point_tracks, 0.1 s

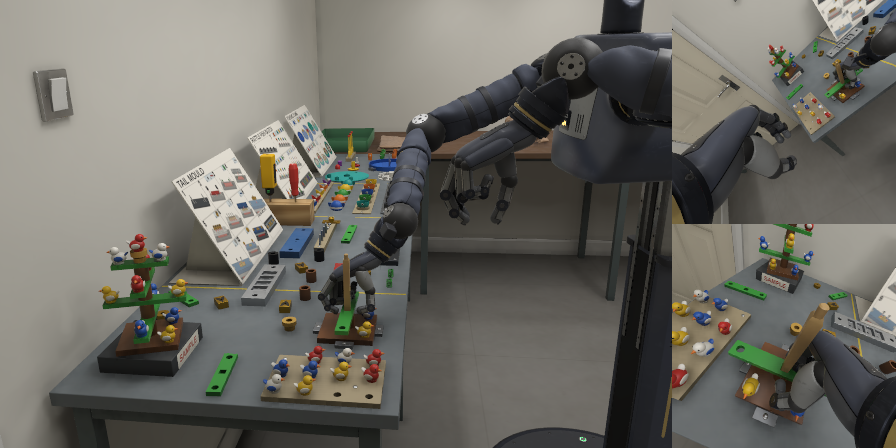R 24 187 1160, -1 100 -6, -99 0 14, 21, tips 17 22 106, 17 72 108, 6 44 72, -10 41 63, -22 39 55. L 203 -15 803, 4 95 31, 97 4 -25, 28, tips 14 -25 125, 23 -68 125, 6 -68 125, -10 -40 66, -21 -39 60. Base. Camera 1374, -3 -95 -31
0: (347.4, 255.8, 1.167)
1: (356.9, 315.3, 1.157)
2: (336.7, 314.7, 1.163)
3: (0.017, 0.022, 0.106)
4: (0.017, 0.072, 0.108)
5: (0.006, 0.044, 0.072)
6: (-0.010, 0.041, 0.063)
7: (-0.022, 0.039, 0.055)
10: (482.5, 127.1, 0.766)
11: (496.7, 213.0, 0.798)
12: (461.8, 211.8, 0.809)
13: (0.014, -0.025, 0.125)
14: (0.023, -0.068, 0.125)
15: (0.006, -0.068, 0.125)
16: (-0.010, -0.040, 0.066)
17: (-0.021, -0.039, 0.060)
base: (0.000, 0.000, 0.000)

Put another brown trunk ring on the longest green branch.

0: (347.1, 248.3, 1.164)
1: (356.7, 307.8, 1.154)
2: (336.3, 307.3, 1.160)
3: (0.018, 0.022, 0.107)
4: (0.016, 0.072, 0.108)
5: (0.006, 0.044, 0.074)
6: (-0.010, 0.040, 0.065)
7: (-0.022, 0.040, 0.058)
10: (482.4, 127.0, 0.766)
11: (496.6, 213.0, 0.798)
12: (461.5, 211.8, 0.810)
13: (0.015, -0.025, 0.125)
14: (0.024, -0.068, 0.126)
15: (0.006, -0.067, 0.125)
17: (-0.022, -0.039, 0.059)
base: (0.000, 0.000, -0.001)
